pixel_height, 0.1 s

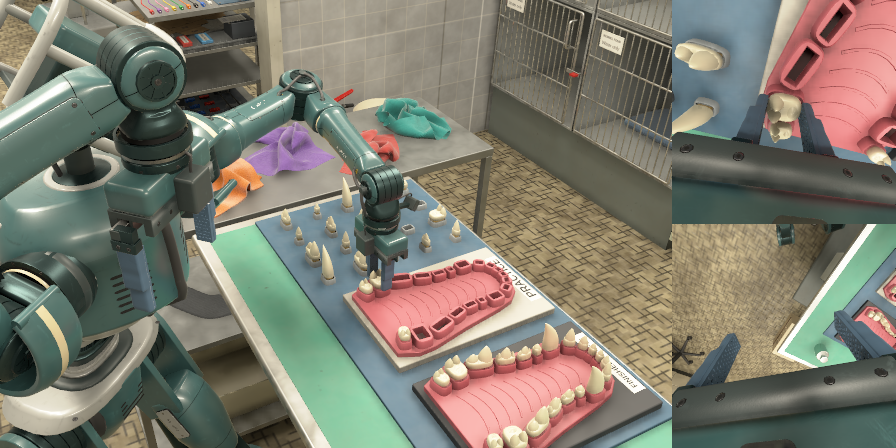R -168 433 564, 0 100 0, 35 0 94, 110. L 73 843 1046, 0 100 1, 52 1 -86, 37. Base. Camera 910, -1 57 82, 100 1 0

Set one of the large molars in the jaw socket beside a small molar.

L378276067500500500515 B500500500
